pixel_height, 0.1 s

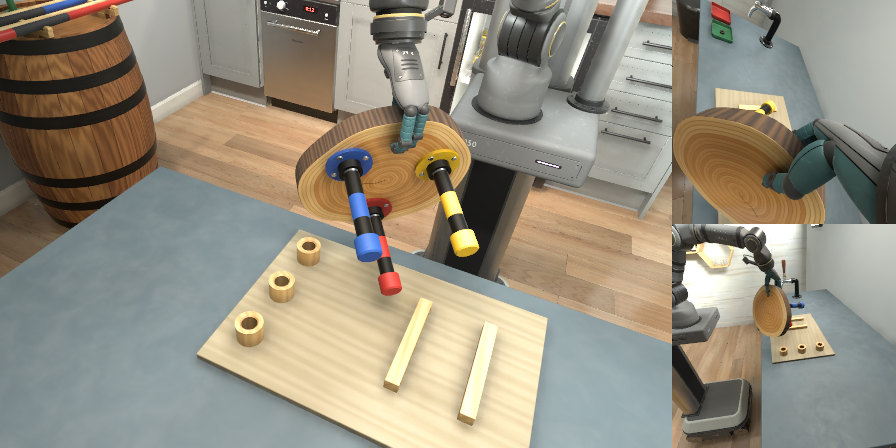R 100 304 545, -6 97 24, 22 24 -95, 23, tips 14 18 104, 19 54 106, 4 54 106. Base. Camera 577, 4 64 76, 100 -6 0

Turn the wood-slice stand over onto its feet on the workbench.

R379114280501484500486t505543477i497473487m500476485 B500500500
